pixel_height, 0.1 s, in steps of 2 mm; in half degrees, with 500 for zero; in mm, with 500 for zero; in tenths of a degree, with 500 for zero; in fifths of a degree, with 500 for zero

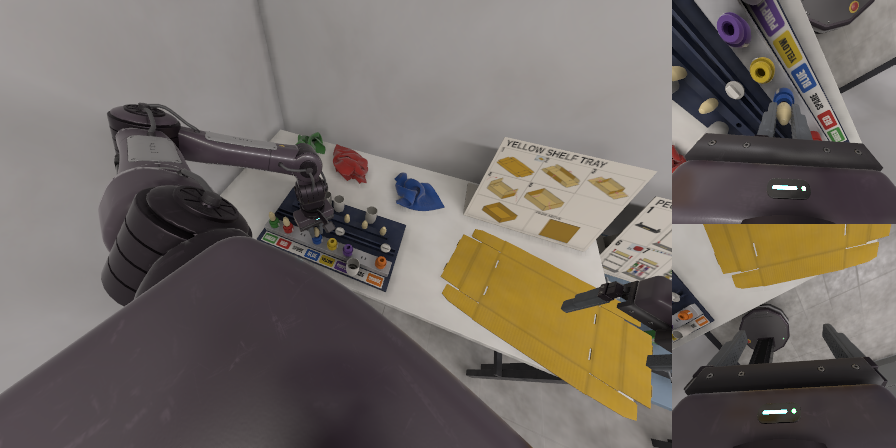R 448 402 50, 0 100 0, 72 0 -69, 110. L -67 641 384, 0 100 0, -88 0 -48, 19. Base. Head 44 57. Camera 1542, 0 84 54, 100 0 0

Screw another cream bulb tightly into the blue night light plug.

R611331570500500500500 L315231450500559500481 B500500500 E499500
